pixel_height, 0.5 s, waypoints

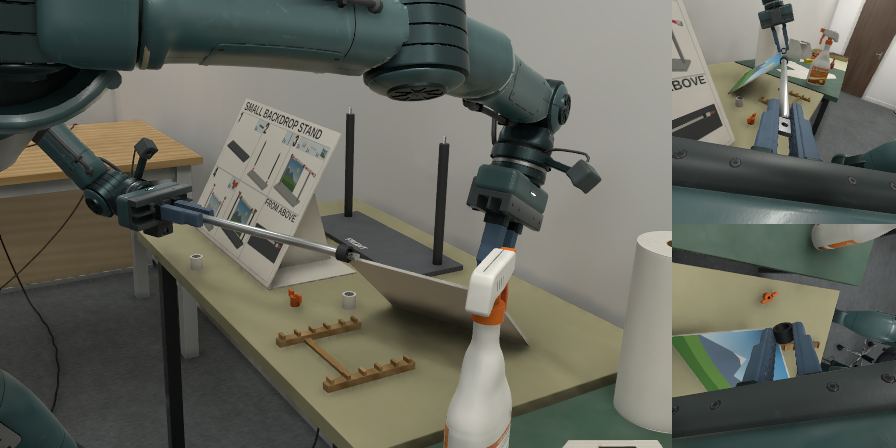R 177 333 817, -26 90 -35, -53 -44 -72, 20. L -192 348 1082, 80 -1 -59, -59 1 -80, 12. Base. Camera 465, 1 31 95, 100 -2 0

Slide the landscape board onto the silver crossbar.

R487279133500500500480 L280238119500500500488 B500500500
